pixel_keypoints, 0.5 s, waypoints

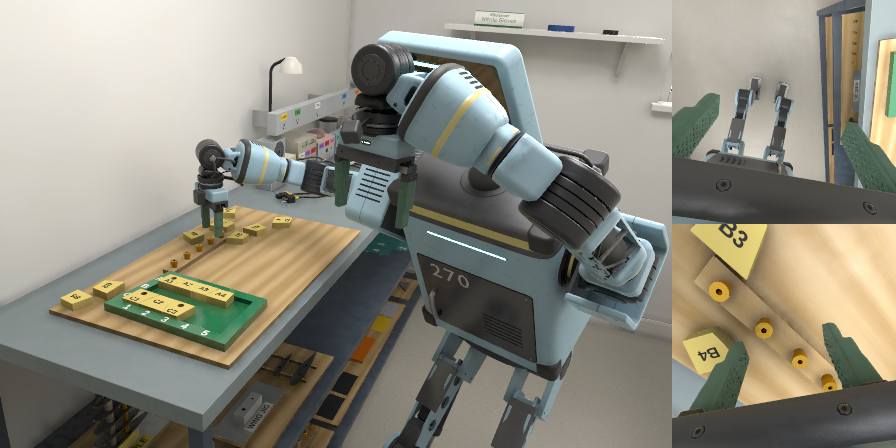R -342 11 1523, -5 93 36, 60 32 -73, 68. L 53 -24 848, -6 93 37, -74 -29 61, 110. Base. Camera 1513, 6 -93 -37

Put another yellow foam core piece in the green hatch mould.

R386425591375477579398486599 L540361500 B500500500
